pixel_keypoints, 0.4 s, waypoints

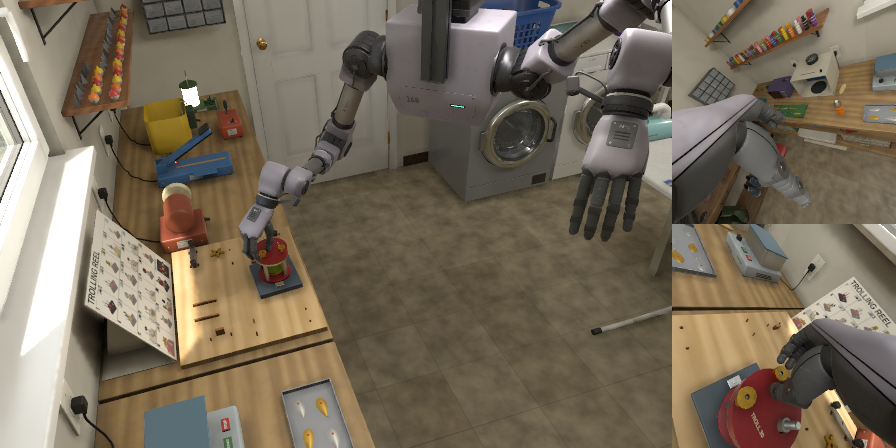R -211 81 1570, 6 80 60, -62 50 -60, 30, tips 15 24 124, 22 69 125, 5 69 125, -11 41 64, -27 38 59. L 381 -25 826, 7 81 59, 48 -54 69, 96, tips 15 12 123, 26 -105 124, 5 -106 125, -16 -106 122, -40 -102 103. Base. Camera 1127, -7 -81 -59

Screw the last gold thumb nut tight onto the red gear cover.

R420489501426534502427546500t500500500i500500500m500500500r500500501l500500500 L767367500756445500743505500 B500500500
